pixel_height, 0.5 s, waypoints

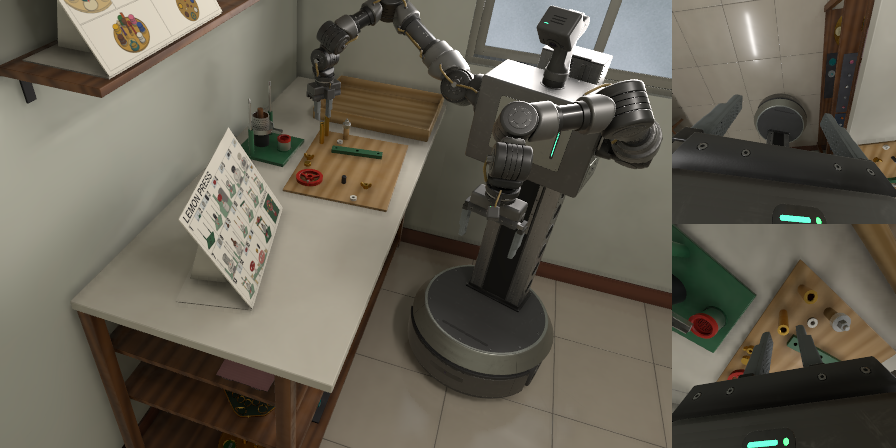R -1 882 1728, 0 100 0, 82 0 57, 34. L 380 767 931, 0 100 0, -79 0 61, 110. Base. Camera 1001, 3 62 78, 100 -5 0

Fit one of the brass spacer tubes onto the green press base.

R321130056499500500500 L486240234 B500500500
